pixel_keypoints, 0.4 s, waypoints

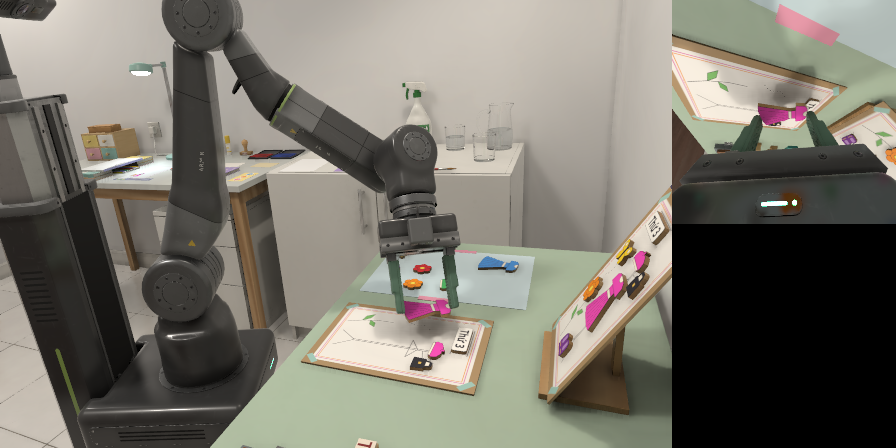R 128 111 688, 9 96 -25, 99 -10 -2, 63. Base. Camera 391, -10 -94 -33

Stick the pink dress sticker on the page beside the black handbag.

R569513463536637488591645446 B500500500
